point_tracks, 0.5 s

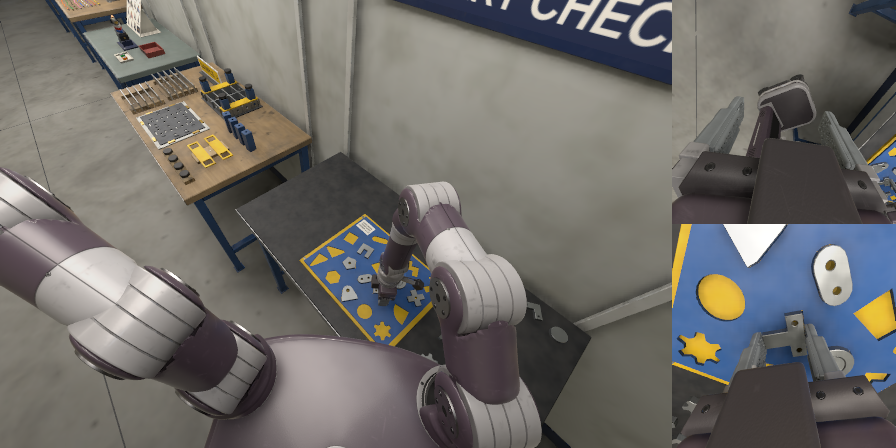R 155 235 887, 0 60 80, 8 -80 59, 50. L -427 239 674, 0 60 80, 65 -61 46, 94. Base. Camera 878, 0 -60 -80
0: (387.1, 278.0, 0.791)
1: (381.8, 303.7, 0.866)
2: (381.3, 283.7, 0.908)
10: (138.9, 300.0, 0.578)
11: (187.0, 300.7, 0.700)
12: (144.8, 335.5, 0.648)
base: (0.000, 0.000, 0.000)

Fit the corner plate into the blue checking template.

0: (387.3, 277.2, 0.786)
1: (382.0, 304.6, 0.859)
2: (381.4, 281.6, 0.906)
10: (138.9, 300.0, 0.578)
11: (187.0, 300.7, 0.700)
12: (144.8, 335.4, 0.648)
